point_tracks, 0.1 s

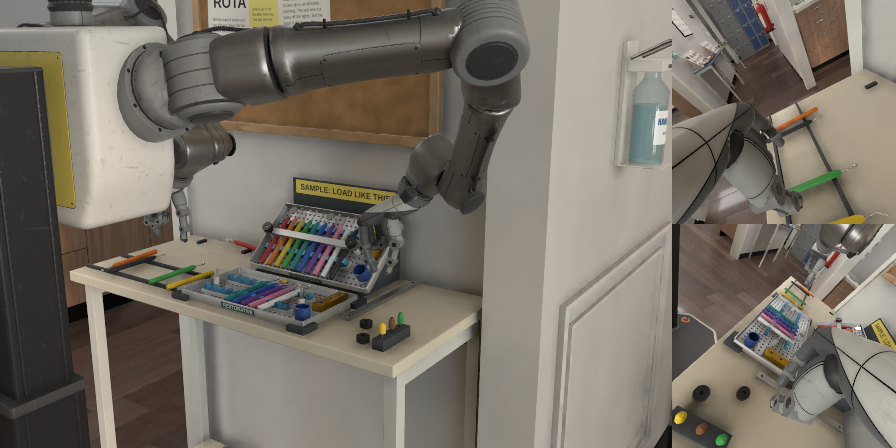R 80 78 1409, 1 97 25, -80 -14 58, 6, tips 16 33 134, 18 62 135, 7 48 68, -11 46 60. L -366 18 1683, 8 92 38, 85 13 -51, 44, tips 12 -9 134, 16 -93 136, 7 -47 80, -11 -43 71. Camera 545, -1 -97 -25
0: (378.5, 202.1, 1.379)
1: (384.1, 266.5, 1.401)
2: (372.6, 264.1, 1.416)
3: (0.016, 0.033, 0.134)
4: (0.018, 0.062, 0.135)
5: (0.007, 0.048, 0.068)
6: (-0.011, 0.046, 0.060)
10: (160.7, 179.9, 1.638)
11: (180.5, 233.2, 1.667)
12: (158.9, 229.1, 1.699)
13: (0.012, -0.009, 0.134)
14: (0.016, -0.093, 0.136)
15: (0.007, -0.047, 0.080)
16: (-0.011, -0.043, 0.071)

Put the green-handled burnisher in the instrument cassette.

0: (378.6, 202.1, 1.379)
1: (384.1, 266.5, 1.402)
2: (372.8, 264.1, 1.417)
10: (165.8, 180.1, 1.638)
11: (180.4, 232.5, 1.678)
12: (159.6, 230.0, 1.690)
13: (0.014, -0.020, 0.134)
14: (0.016, -0.083, 0.136)
16: (-0.011, -0.043, 0.072)
